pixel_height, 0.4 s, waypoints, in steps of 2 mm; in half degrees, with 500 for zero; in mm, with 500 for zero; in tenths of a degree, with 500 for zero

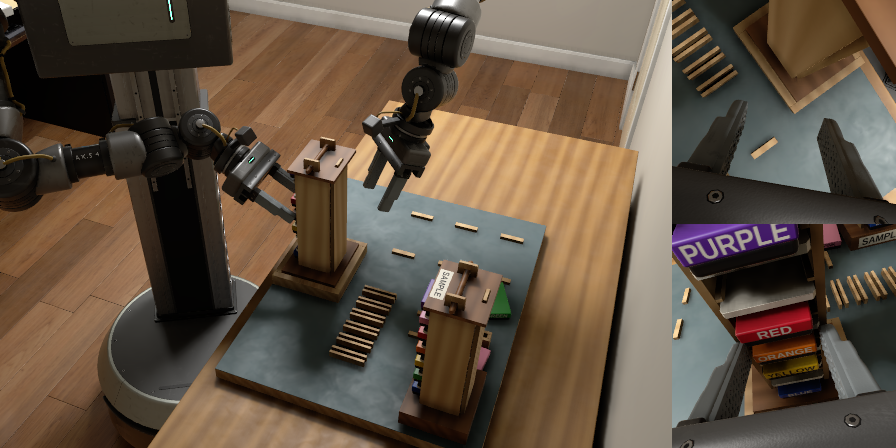R -70 779 984, 81 48 -34, -38 0 -92, 56. L 72 753 984, -37 92 -12, -34 -1 94, 57. Base. Camera 1756, 0 64 77, 100 0 0

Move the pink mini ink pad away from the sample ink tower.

R290201490500499500506 L378193501502496500525 B500500500
